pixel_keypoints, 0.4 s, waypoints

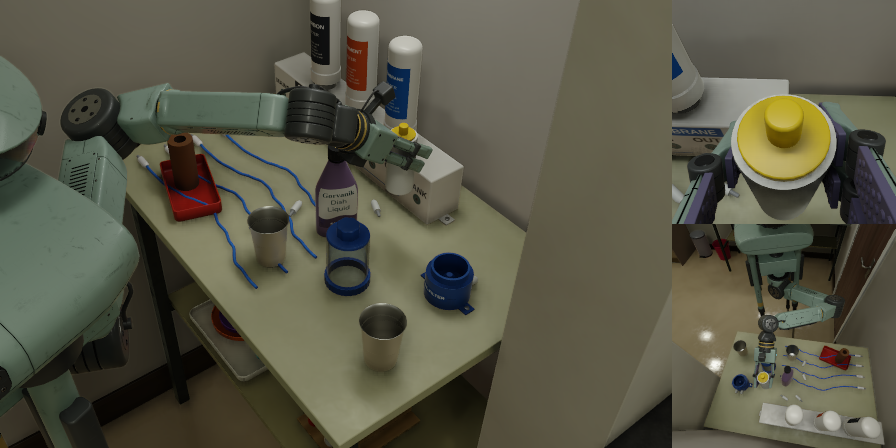R 117 -123 1270, 62 11 77, 62 53 -58, 45. Base. Camera 963, 0 -74 -67

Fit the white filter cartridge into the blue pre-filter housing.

R571471465611481457631513456 B500500500
